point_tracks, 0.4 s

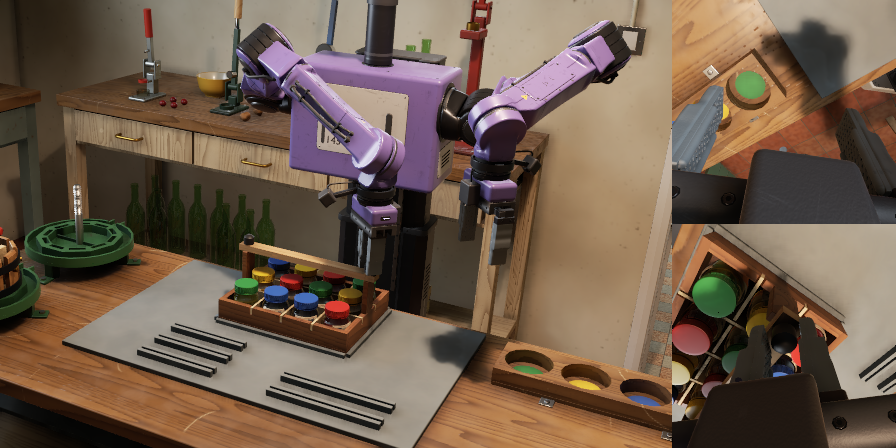R 62 73 1580, -5 93 36, 37 36 -86, 26. L 244 35 1455, -6 93 36, -35 -36 87, 94. Base. Camera 789, 6 -93 -36
0: (373.7, 201.4, 1.536)
1: (364.1, 258.4, 1.600)
2: (374.1, 268.4, 1.560)
10: (489.4, 176.1, 1.412)
11: (464.5, 231.7, 1.504)
12: (498.1, 257.5, 1.406)
base: (0.000, 0.000, 0.000)

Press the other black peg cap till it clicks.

0: (374.2, 192.0, 1.530)
1: (364.5, 249.6, 1.594)
2: (374.6, 259.5, 1.555)
